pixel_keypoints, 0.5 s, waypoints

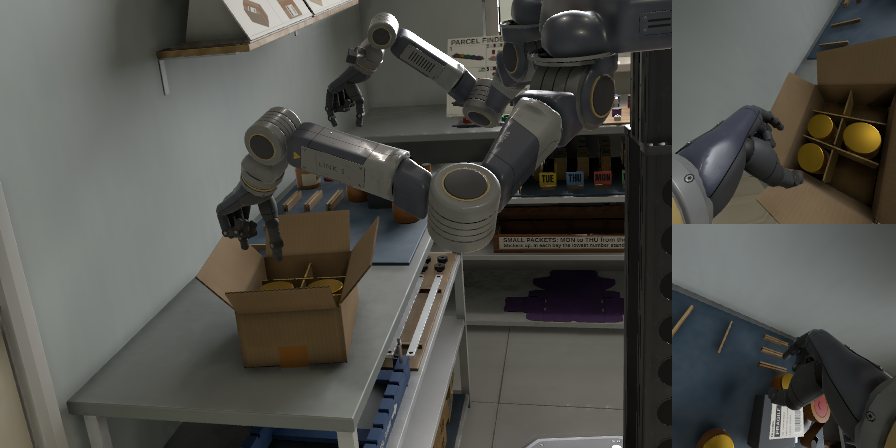R 25 -247 1950, 11 94 33, -85 -8 52, 34, tips 15 13 124, 15 81 125, 6 44 74, -10 40 66, -22 39 59. L -126 39 1344, 14 93 35, 67 17 -73, 51, tips 15 -2 125, 15 -92 126, 6 -44 74, -10 -40 66, -21 -39 59. Base. Camera 668, -11 -94 -33

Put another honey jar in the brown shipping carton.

R511308557523381549509375563t500490500i500510500m500500500r500500500l500500500 L411432500438541499410527501t500500500i500500500m500500499r500500500l500500500 B500500500
